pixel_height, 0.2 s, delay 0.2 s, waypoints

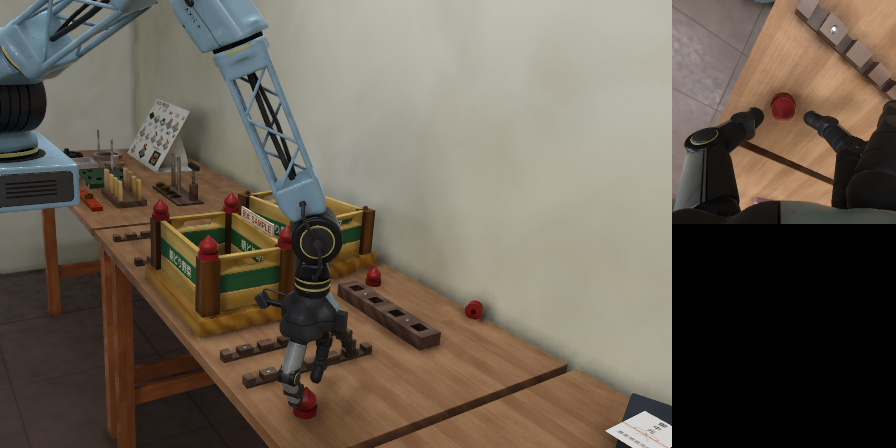R -8 588 949, 1 100 3, 42 -3 91, 55, tips 0 -40 176, 30 125 157, 0 38 178, -30 124 157. Base. Camera 648, 2 30 95, 100 -7 0

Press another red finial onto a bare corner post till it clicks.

R305396030500499499475t500514500i500500500m500486500r500500500 B500500501
